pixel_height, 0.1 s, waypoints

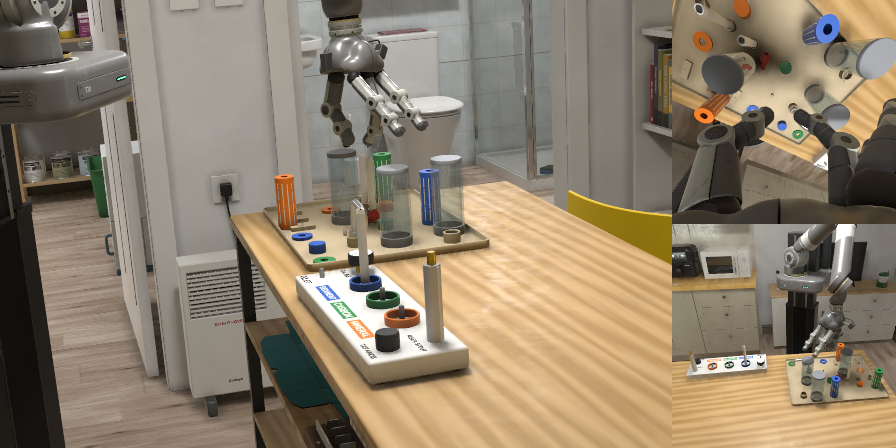R 14 347 1982, 5 100 -5, 72 -7 -69, 26, tips 0 -26 176, 30 125 157, 0 24 178, -30 125 157. Base. Camera 534, -2 25 97, 100 7 0

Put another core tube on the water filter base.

R357129185500500499500t500500500i500500500m500500500r500500500 B500500500
